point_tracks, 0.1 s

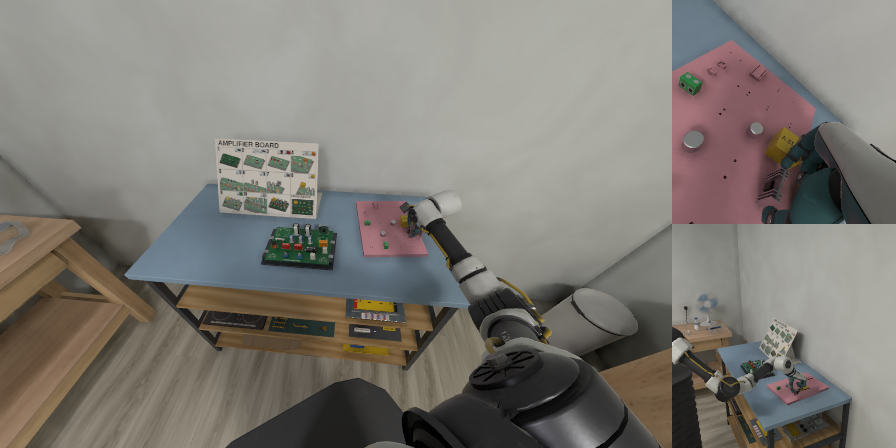R 285 15 843, -1 73 68, -2 -68 73, 28, tips 15 17 124, 15 77 125, 7 43 74, -10 40 66, -22 39 59. Base. Head -26 41. Camera 636, 1 -73 -68
0: (419.4, 201.8, 0.761)
1: (412.5, 231.7, 0.826)
2: (409.1, 222.7, 0.861)
3: (0.015, 0.017, 0.124)
4: (0.015, 0.077, 0.125)
5: (0.007, 0.043, 0.074)
6: (-0.010, 0.040, 0.066)
7: (-0.022, 0.039, 0.059)
base: (0.000, 0.000, 0.000)
head: (-0.450, 0.720)

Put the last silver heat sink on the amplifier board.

0: (419.4, 201.7, 0.761)
1: (412.3, 230.9, 0.828)
2: (409.3, 223.3, 0.858)
3: (0.015, 0.022, 0.124)
4: (0.015, 0.072, 0.125)
5: (0.007, 0.043, 0.073)
7: (-0.021, 0.039, 0.059)
head: (-0.448, 0.721)
